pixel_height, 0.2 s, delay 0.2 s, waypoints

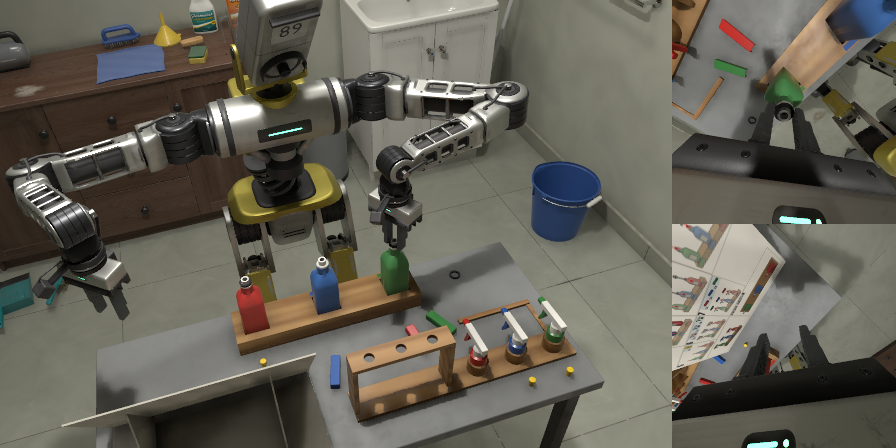R -469 820 708, 1 100 0, -92 1 39, 42. L 74 912 952, 0 100 0, -74 0 68, 26. Base. Camera 1101, -4 67 74, 100 6 0

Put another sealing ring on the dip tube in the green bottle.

R110307281500499500500 L394240189500500500516 B500500500
